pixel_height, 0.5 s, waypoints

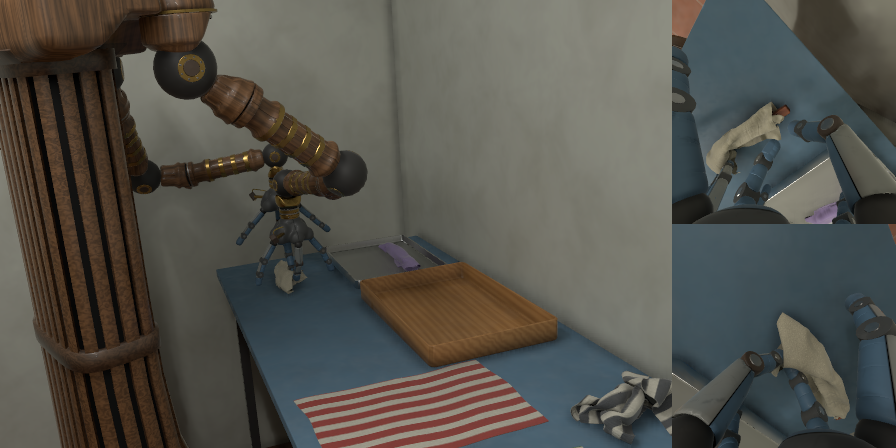R -180 682 1978, -1 100 0, -38 0 93, 0, tips 0 -9 181, 116 0 177, 0 11 180, -116 0 177. L -221 627 2162, 0 100 0, -25 0 97, 23, tips 0 21 179, 146 0 158, 0 -22 179, -146 0 157. Base. Camera 725, -2 26 97, 100 8 0

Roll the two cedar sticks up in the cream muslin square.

R293268059500501500500t500510495i500500500m500486493r501500500 L283239098500500500501t500499500i500500500m500499500r500500500 B500500500
